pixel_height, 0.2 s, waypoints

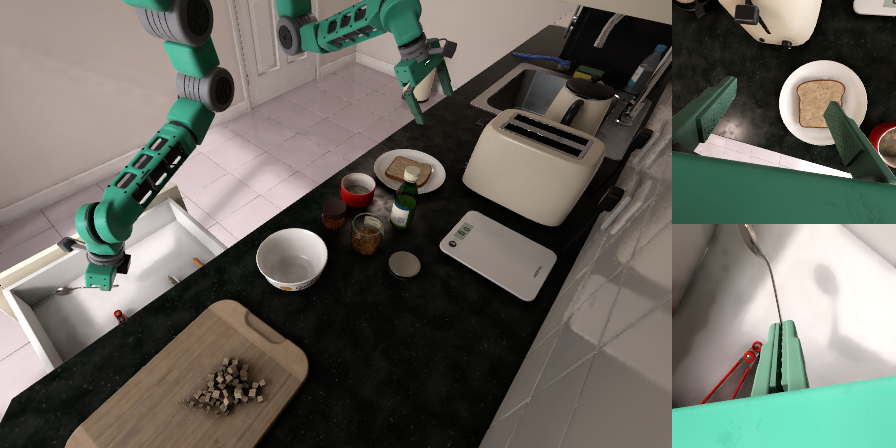R -533 732 453, -39 92 -5, -13 -1 99, 2. L 256 432 811, 50 87 -6, -66 33 -67, 104. Base. Camera 784, 2 73 68, 100 -2 0

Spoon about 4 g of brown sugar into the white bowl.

R116282072507504492498 L433103352 B500500500
